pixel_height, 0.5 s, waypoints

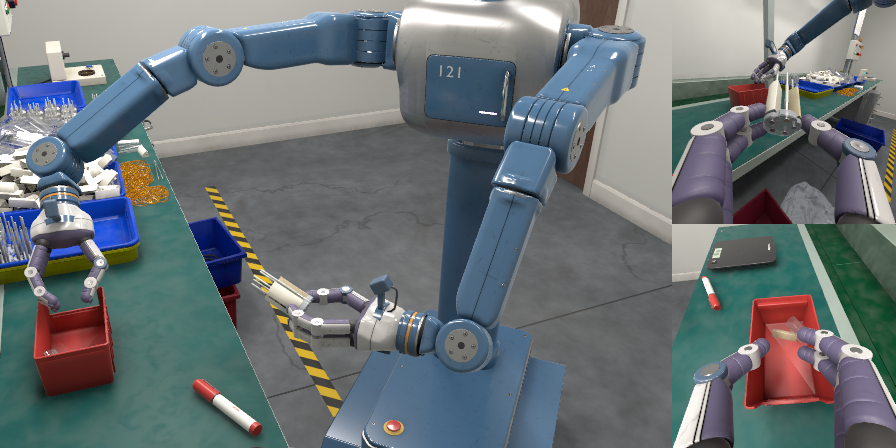R -407 567 838, 25 61 -75, -95 0 -31, 30, tips 0 -24 146, 12 23 147, -12 23 146. L -46 557 793, -92 0 39, 39 0 92, 35, tips 0 26 145, 12 -27 147, -12 -25 147. Camera 668, 0 47 88, 100 0 0

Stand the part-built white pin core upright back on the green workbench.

R086268147497485497512t500493500i500507500m500507500 L305306111500500500485t500493498i500506499m500505499
